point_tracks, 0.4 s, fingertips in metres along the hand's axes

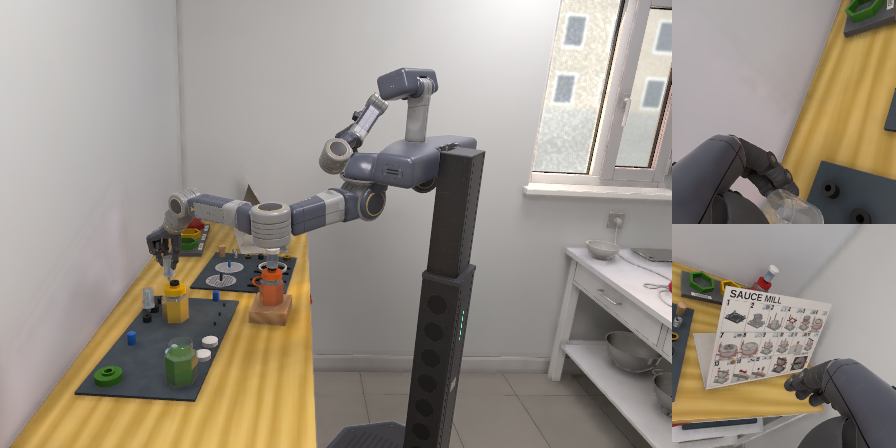R 30 -247 1920, -5 95 30, -86 -20 48, 96, tips 15 -12 123, 21 106 124, 4 106 125, -13 107 122, -28 104 102. L -484 111 1481, -6 95 29, 76 24 -60, 25, tips 15 -25 124, 24 -66 126, 6 -66 125, -10 -41 57, -21 -40 52. Base. Camera 739, 6 -95 -30
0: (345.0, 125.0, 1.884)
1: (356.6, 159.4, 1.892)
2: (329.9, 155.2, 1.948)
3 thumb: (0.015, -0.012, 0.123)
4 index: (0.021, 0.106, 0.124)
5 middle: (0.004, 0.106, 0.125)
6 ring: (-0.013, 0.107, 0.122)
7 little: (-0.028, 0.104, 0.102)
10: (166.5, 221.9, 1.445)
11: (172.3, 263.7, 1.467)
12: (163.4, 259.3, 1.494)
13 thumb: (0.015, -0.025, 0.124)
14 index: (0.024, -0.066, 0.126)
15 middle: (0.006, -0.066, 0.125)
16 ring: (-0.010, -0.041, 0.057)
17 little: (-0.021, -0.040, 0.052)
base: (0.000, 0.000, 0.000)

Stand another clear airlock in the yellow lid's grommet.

0: (345.0, 125.0, 1.885)
1: (356.6, 159.4, 1.893)
2: (330.0, 155.2, 1.948)
10: (171.1, 216.4, 1.392)
11: (175.9, 259.0, 1.419)
12: (169.1, 256.2, 1.436)
13 thumb: (0.018, -0.057, 0.112)
14 index: (0.021, -0.048, 0.120)
15 middle: (0.005, -0.051, 0.118)
16 ring: (-0.011, -0.042, 0.056)
